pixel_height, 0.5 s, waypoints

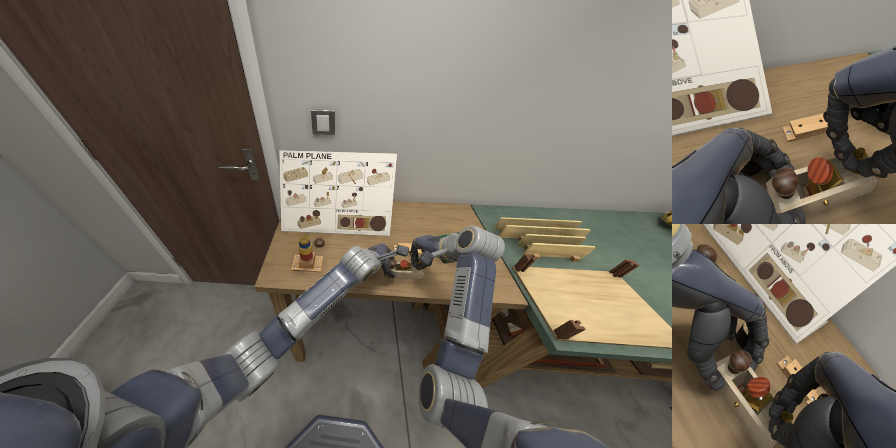R 253 566 421, 0 100 0, -32 0 95, 2, tips 16 38 123, 22 49 123, 6 61 125, -10 40 64, -21 39 58. L 177 597 430, 53 85 -1, -3 1 -100, 32, tips 15 -23 124, 24 -69 125, 7 -70 125, -10 -43 56, -22 -42 51. Base. Head 6 43. Camera 625, 0 68 73, 100 0 0

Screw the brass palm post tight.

R417262059500576501498t500514495i499496498m499488495r500500495l501501496 L390267025500500501486t503467489i498517495m499515494r500500500l500500500 B500500500 E500500
